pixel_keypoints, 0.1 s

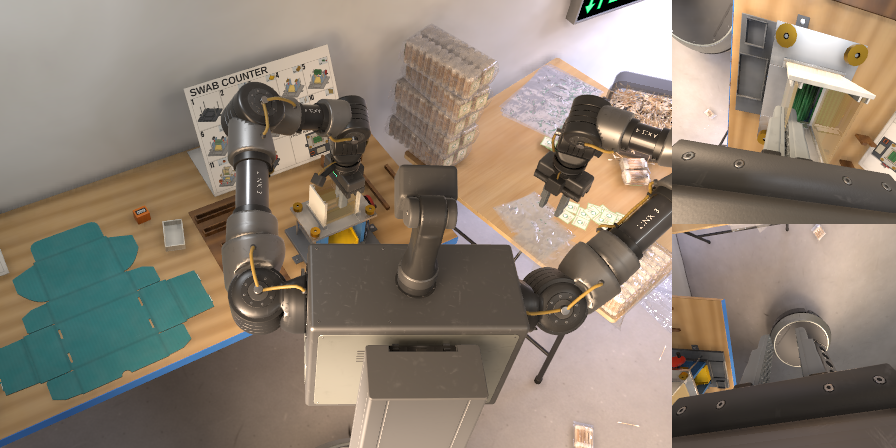R 476 -40 1688, -5 64 77, 73 55 -40, 29. L 14 -55 1845, -5 64 77, -50 -68 53, 2. Base. Camera 1557, 5 -64 -77

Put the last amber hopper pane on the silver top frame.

R728416500 L508413501498452506511478495 B500500500
